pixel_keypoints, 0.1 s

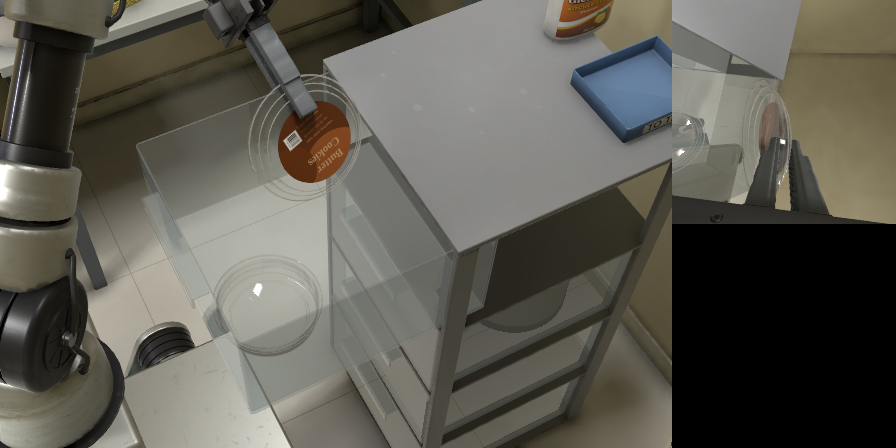R -42 -142 1212, 51 86 4, 31 -14 -94, 12. Camera 1269, -1 -58 -81

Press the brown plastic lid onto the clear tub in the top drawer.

R416204491449345488453341491
